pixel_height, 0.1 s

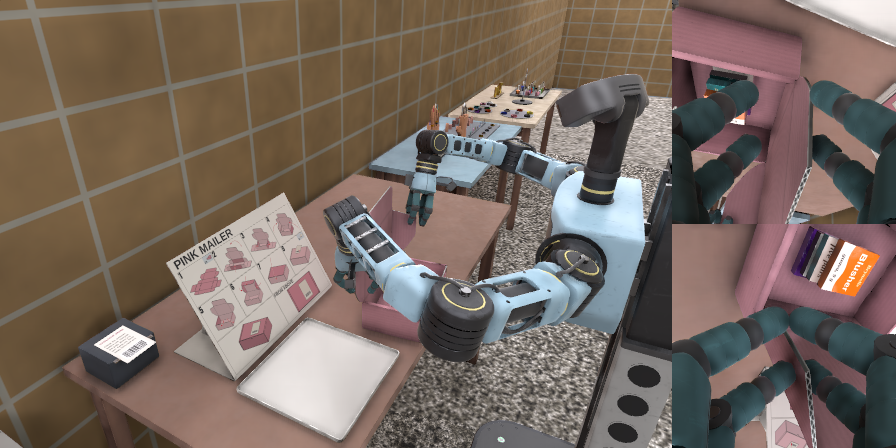R 213 602 1181, -20 91 -36, 6 -35 -93, 0, tips 19 -5 128, 19 11 128, -19 16 130, -19 0 128. L 48 606 890, 16 92 37, -98 10 19, 28, tips 19 22 131, 19 -22 131, -19 -22 131, -19 22 131. Base. Camera 789, -1 46 89, 100 2 0

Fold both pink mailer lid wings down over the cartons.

R415220187500500500506t500499500i500502500m500494498r500503498 L361281184500500500501t500500500i500501500m500500500r500500500 B500500500
